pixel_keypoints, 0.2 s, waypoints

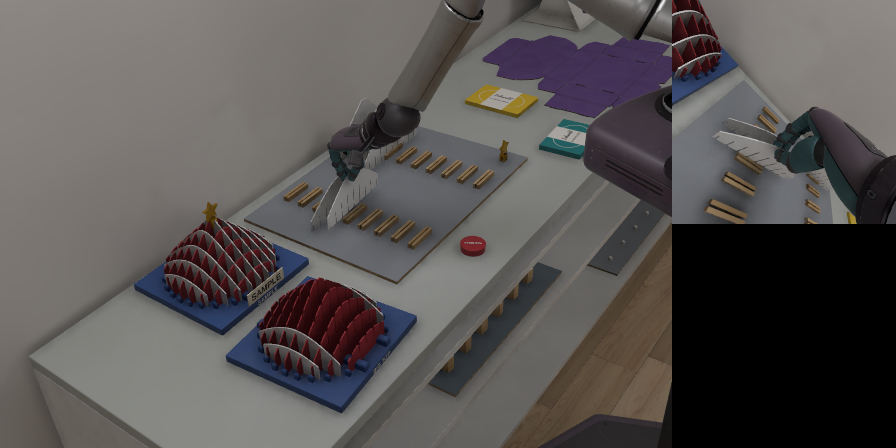R 25 -102 1676, 7 63 77, -81 -42 41, 0, tips 15 39 124, 24 52 126, 7 54 125, -10 41 61, -21 40 55. Base. Camera 997, -7 -82 -57

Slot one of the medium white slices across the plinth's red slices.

R507341488514409488506403489t500504499i499497499m500499500r500500500l501499500 B500500500
